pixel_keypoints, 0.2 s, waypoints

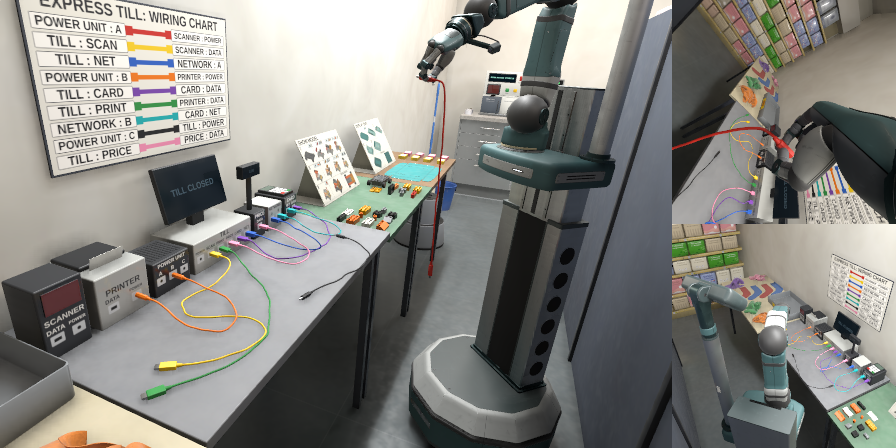R 205 -332 969, -45 83 33, -55 3 -83, 0, tips 16 36 105, 19 55 108, 7 45 62. Base. Camera 1343, 5 -93 -36

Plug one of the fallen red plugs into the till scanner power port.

R608197512582273515579270515t506526482i507474478m500500500 B500500500
